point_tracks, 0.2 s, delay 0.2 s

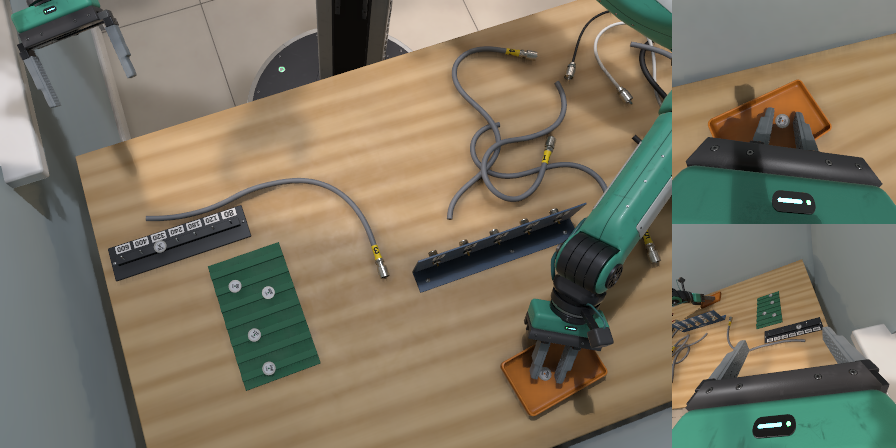R -357 -203 889, 35 90 24, -94 35 4, 110. L 343 239 990, -13 88 47, -98 -17 5, 29. Camera 1037, 0 -29 -96
0: (51.4, 1.2, 0.860)
1: (130.8, 67.2, 0.887)
2: (48.4, 99.3, 0.891)
10: (569.3, 310.9, 0.934)
11: (531.5, 368.1, 0.991)
12: (562.0, 373.6, 0.988)

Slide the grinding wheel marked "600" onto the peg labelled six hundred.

0: (51.4, 1.4, 0.860)
1: (130.8, 67.3, 0.887)
2: (48.4, 99.4, 0.891)
10: (570.1, 298.4, 0.872)
11: (526.2, 358.4, 0.930)
12: (558.5, 366.3, 0.926)
